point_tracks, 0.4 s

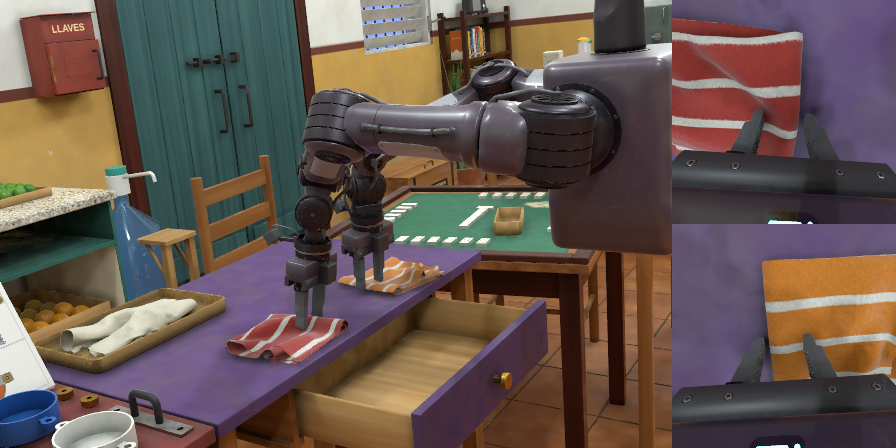R 71 117 1669, 6 92 38, 72 -30 63, 43. L -50 175 1487, -5 97 25, 50 -19 84, 45. Base. Camera 1341, -11 -96 -24
0: (366.4, 226.0, 1.623)
1: (358.3, 283.7, 1.649)
2: (378.9, 273.4, 1.689)
10: (311.3, 255.3, 1.456)
11: (317.4, 311.4, 1.514)
12: (299.0, 321.5, 1.459)
base: (0.000, 0.000, 0.000)

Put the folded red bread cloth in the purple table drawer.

0: (366.6, 228.0, 1.625)
1: (358.5, 285.6, 1.651)
2: (379.1, 275.3, 1.690)
10: (311.1, 256.3, 1.457)
11: (317.2, 312.3, 1.514)
12: (298.9, 322.5, 1.460)
